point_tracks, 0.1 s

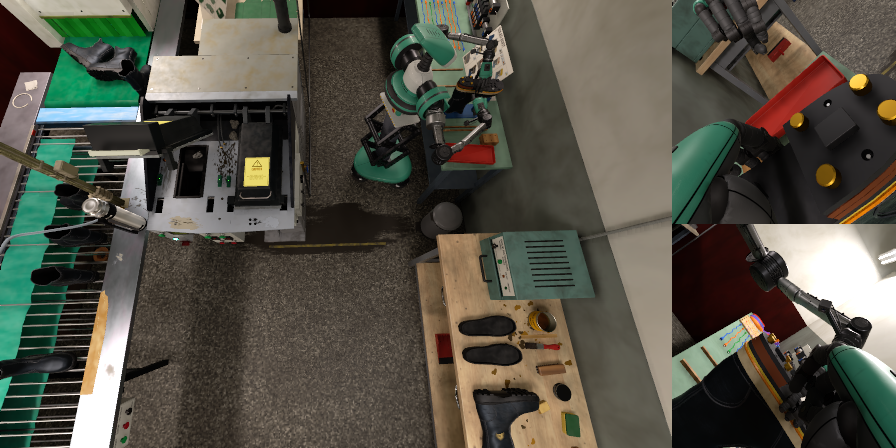R 862 -749 1660, 19 -36 91, -26 -92 -30, 34, tips 15 13 110, 15 80 111, 6 44 74, -10 40 66, -21 39 60. L 927 -920 1736, 6 29 96, 5 -96 28, 85, tips 15 1 125, 21 -98 126, 4 -99 126, -12 -101 122, -28 -96 106. Base. Camera 2448, 1 -27 -96
0: (477.5, 103.1, 1.551)
1: (472.2, 108.8, 1.668)
2: (471.3, 99.7, 1.652)
3: (0.015, 0.013, 0.110)
4: (0.015, 0.080, 0.111)
5: (0.006, 0.044, 0.074)
6: (-0.010, 0.040, 0.066)
7: (-0.021, 0.039, 0.060)
10: (484.4, 68.0, 1.621)
11: (474.7, 77.1, 1.751)
12: (476.4, 89.9, 1.721)
13: (0.015, 0.001, 0.125)
14: (0.021, -0.098, 0.126)
15: (0.004, -0.099, 0.126)
16: (-0.012, -0.101, 0.122)
17: (-0.028, -0.096, 0.106)
base: (0.000, 0.000, 0.000)

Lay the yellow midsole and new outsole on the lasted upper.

0: (477.5, 103.1, 1.550)
1: (472.2, 108.8, 1.668)
2: (471.3, 99.7, 1.652)
4: (0.015, 0.081, 0.111)
5: (0.006, 0.043, 0.074)
10: (484.4, 68.0, 1.621)
11: (474.7, 76.9, 1.751)
12: (476.5, 90.1, 1.720)
13: (0.015, 0.003, 0.125)
14: (0.021, -0.100, 0.126)
15: (0.004, -0.101, 0.125)
16: (-0.012, -0.103, 0.121)
17: (-0.028, -0.097, 0.106)
